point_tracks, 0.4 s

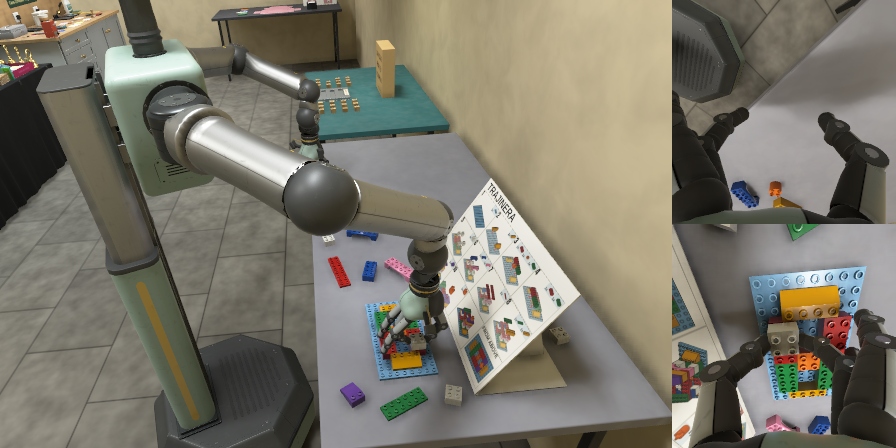R 181 252 958, 2 83 55, -100 6 -6, 25, tips 0 -22 144, 23 79 145, 0 20 146, -23 78 145. L -78 -156 1538, 6 82 57, 68 -45 58, 76, tips 0 48 145, 23 -102 129, 0 -46 146, -23 -101 131. Base. Camera 1558, -6 -82 -57
0: (421.5, 296.8, 0.892)
1: (426.6, 336.0, 0.960)
2: (406.7, 337.6, 0.957)
3: (0.000, -0.022, 0.144)
4: (0.023, 0.079, 0.145)
5: (0.000, 0.020, 0.146)
6: (-0.023, 0.078, 0.145)
10: (310.1, 148.0, 1.470)
11: (322.5, 173.8, 1.566)
12: (303.4, 184.4, 1.511)
13: (0.000, 0.048, 0.145)
14: (0.023, -0.102, 0.129)
15: (0.000, -0.046, 0.146)
16: (-0.023, -0.101, 0.131)
base: (0.000, 0.000, 0.000)

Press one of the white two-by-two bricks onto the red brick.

0: (419.5, 301.8, 0.898)
1: (421.2, 340.6, 0.965)
2: (408.0, 341.7, 0.963)
3: (0.000, 0.003, 0.132)
5: (0.000, -0.019, 0.125)
6: (-0.023, 0.078, 0.146)
10: (310.1, 148.1, 1.470)
11: (322.5, 173.8, 1.567)
12: (303.3, 184.5, 1.511)
14: (0.023, -0.102, 0.130)
15: (0.000, -0.047, 0.146)
16: (-0.023, -0.104, 0.128)
